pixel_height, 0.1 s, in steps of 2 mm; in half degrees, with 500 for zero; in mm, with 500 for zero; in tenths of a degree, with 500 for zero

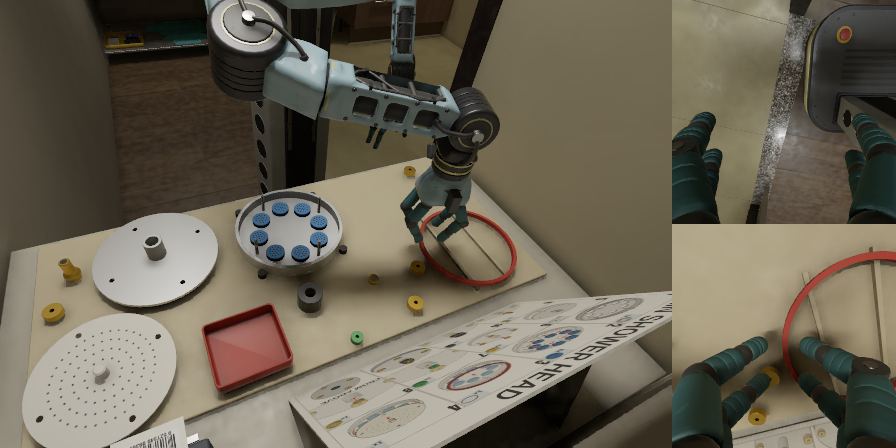R 206 487 459, 1 100 -1, 100 0 9, 26, tips 19 -21 131, 19 21 131, -19 21 131, -19 -21 131. L 233 719 1095, 0 100 0, -80 0 -59, 112, tips 19 66 131, 19 -66 131, -19 -66 131, -19 66 131. Base. Camera 1358, 6 73 68, 100 -8 0

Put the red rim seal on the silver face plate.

R426231430500500500499t500500500i500501500m500500500r500499499 L386136320500500500500 B500500500
